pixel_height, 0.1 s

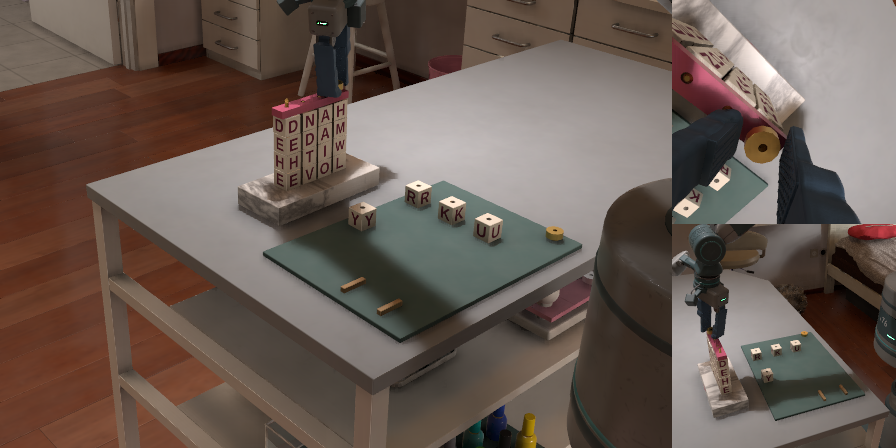R 13 497 1416, 5 98 18, 29 -19 94, 33. Base. Camera 679, 1 47 88, 100 -2 0

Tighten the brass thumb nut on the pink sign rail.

R332077183500456500500 B500500500
